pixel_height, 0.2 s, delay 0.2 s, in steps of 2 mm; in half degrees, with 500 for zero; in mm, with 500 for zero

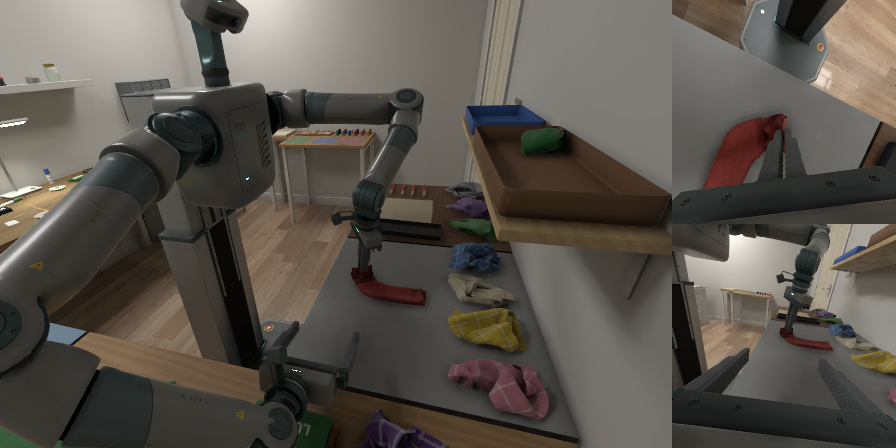R -53 523 500, 27 24 93, 96 1 -28, 125. L 52 574 815, -6 98 20, -27 -21 94, 5. Camera 1377, -2 46 89, 100 5 0

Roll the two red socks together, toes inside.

R323333427 L364265409528501508501
